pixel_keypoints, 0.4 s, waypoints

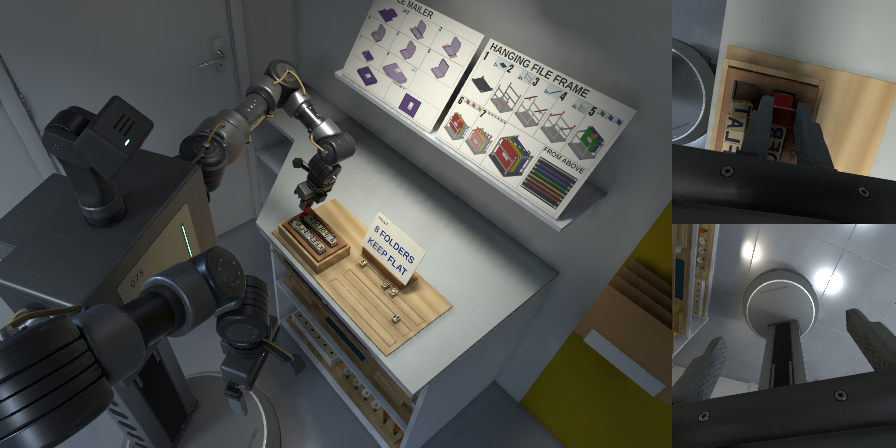R -135 260 829, -3 68 73, -33 69 -65, 110. L -94 -63 1543, -30 47 83, 78 -39 50, 21. Camera 1223, 3 -68 -73

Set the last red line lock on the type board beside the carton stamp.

R414673500 L497445524490467523482473528
